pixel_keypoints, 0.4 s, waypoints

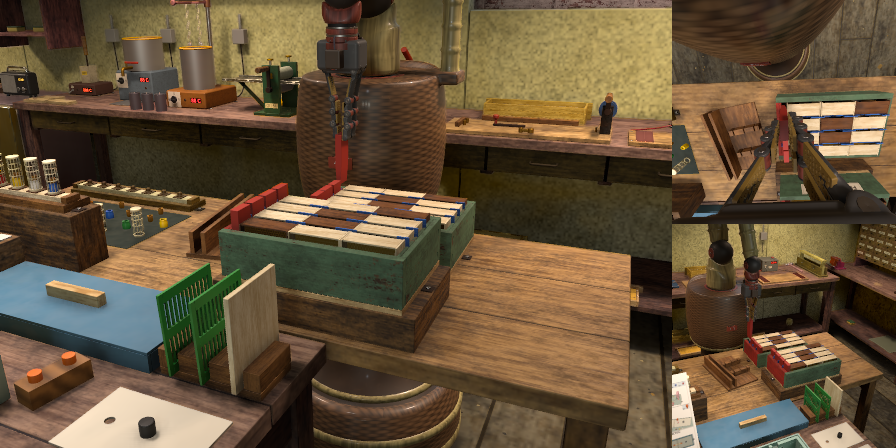R 14 -198 1263, 2 94 35, 91 13 -39, 13. Base. Camera 1211, -2 -94 -35

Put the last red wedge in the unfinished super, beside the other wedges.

R504294509500380507511380509 B500500500
